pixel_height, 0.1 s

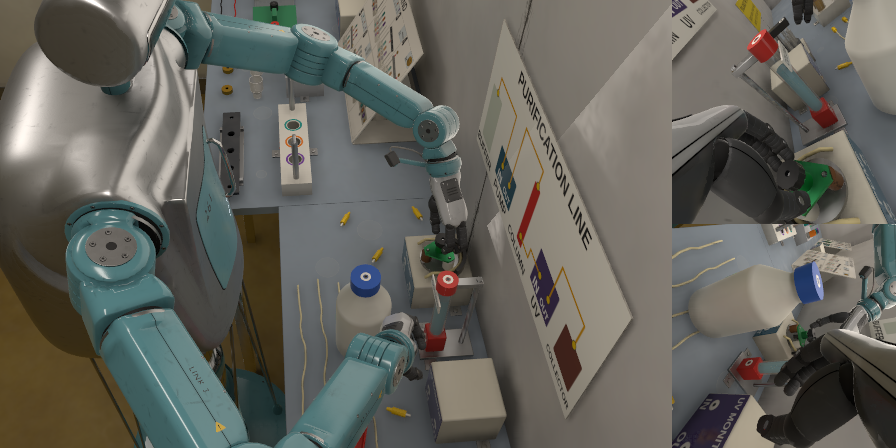R 135 967 521, 47 88 -1, 0 0 100, 35, tips 15 22 124, 21 72 125, 4 71 125. L 211 1003 800, 0 100 1, -38 0 93, 34, tips 15 -22 124, 21 -72 125, 3 -71 125. Base. Camera 1146, 0 77 64, 100 -1 0

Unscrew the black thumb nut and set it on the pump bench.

R415358179t500499500i500499500m500500500 L441237144499514500500t500500500i500500500m500500500
